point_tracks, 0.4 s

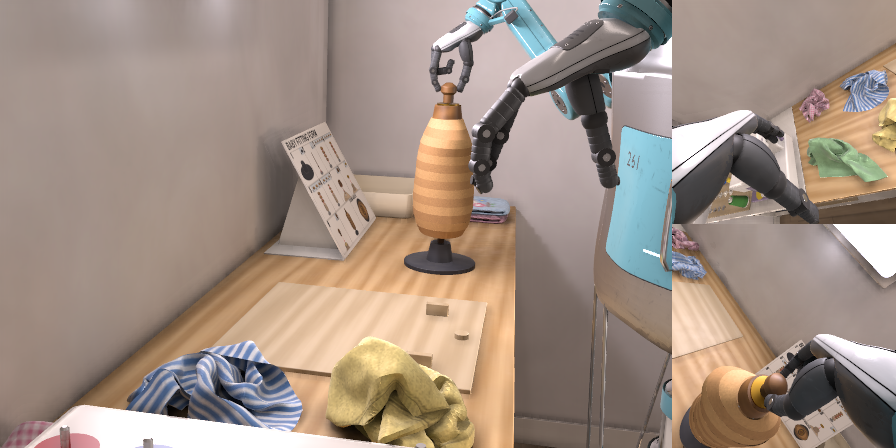R 242 -296 1703, -2 97 24, -100 0 -8, 18, tips 17 25 124, 15 71 125, 6 44 70. L 186 -43 703, -2 97 24, 99 -1 13, 96, tips 15 12 123, 21 -106 124, 4 -106 125. Base. Camera 1289, 2 -97 -24
0: (451.2, 27.1, 1.674)
1: (456.9, 84.9, 1.704)
2: (439.4, 84.7, 1.701)
3: (0.017, 0.025, 0.124)
4: (0.015, 0.071, 0.125)
5: (0.006, 0.044, 0.070)
10: (557.0, 34.5, 0.675)
11: (607.3, 173.9, 0.711)
12: (481.6, 174.2, 0.695)
13: (0.015, 0.012, 0.123)
14: (0.021, -0.106, 0.124)
15: (0.004, -0.106, 0.125)
base: (0.000, 0.000, 0.000)

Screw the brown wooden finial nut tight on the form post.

0: (451.1, 26.9, 1.674)
1: (455.8, 84.8, 1.704)
2: (440.6, 84.6, 1.701)
3: (-0.004, 0.030, 0.124)
4: (0.034, 0.066, 0.125)
5: (0.006, 0.044, 0.069)
10: (556.7, 34.6, 0.675)
11: (607.0, 173.9, 0.711)
12: (481.4, 174.2, 0.696)
